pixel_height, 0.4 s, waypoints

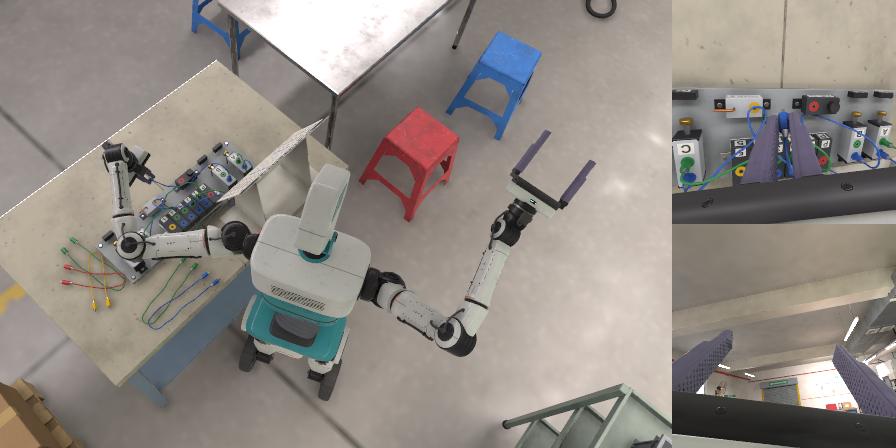R 702 1134 782, 47 -63 62, 87 23 -43, 128. L -482 1810 1022, 17 96 23, 47 -29 84, 14. Base. Camera 1995, 9 90 43, 99 -10 0

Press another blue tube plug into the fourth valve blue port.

R567149861 L170204164473472463486
